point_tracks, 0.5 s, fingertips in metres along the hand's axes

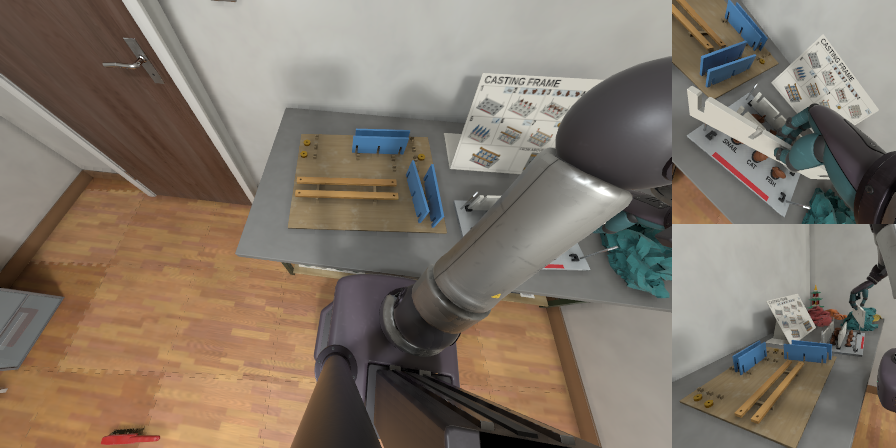R 550 1 507, 3 43 90, -19 -88 43, 3, tips 15 36 124, 24 54 125, 6 55 125, -10 43 56, -22 42 51. Base. Camera 671, 0 -44 -90
0: (641.9, 194.4, 0.399)
1: (581.4, 228.1, 0.502)
2: (574.6, 219.0, 0.512)
3 thumb: (0.015, 0.036, 0.124)
4 index: (0.024, 0.054, 0.125)
5 middle: (0.006, 0.055, 0.125)
6 ring: (-0.010, 0.043, 0.056)
7 little: (-0.022, 0.042, 0.051)
base: (0.000, 0.000, 0.000)

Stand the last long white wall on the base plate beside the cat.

0: (613.0, 220.7, 0.471)
1: (564.9, 245.3, 0.574)
2: (561.6, 238.1, 0.583)
3 thumb: (0.018, 0.049, 0.120)
4 index: (0.021, 0.046, 0.122)
5 middle: (0.006, 0.050, 0.123)
6 ring: (-0.010, 0.043, 0.055)
7 little: (-0.021, 0.041, 0.051)
base: (0.000, 0.000, 0.001)
